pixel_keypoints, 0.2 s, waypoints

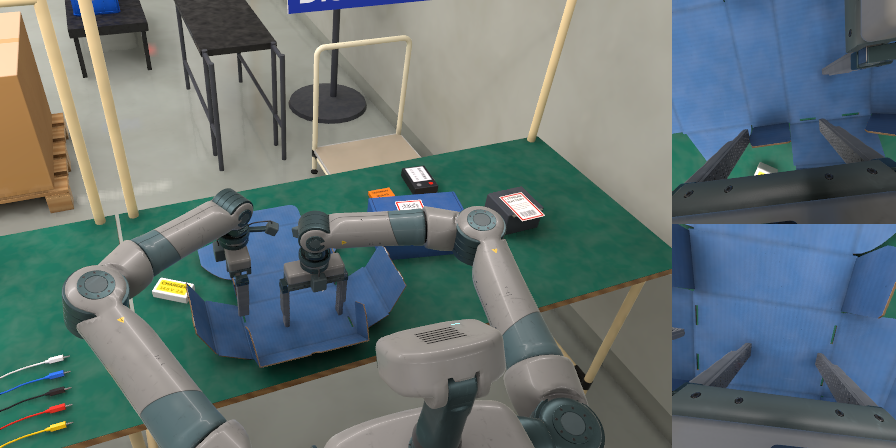R -54 215 1403, -4 77 64, 95 -17 27, 119. L -234 152 1401, -7 71 70, 32 69 -66, 128. Base. Camera 1077, 4 -77 -64

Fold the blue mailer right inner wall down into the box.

R477586507447648506505629507 L400538478409628473396560479 B500500500
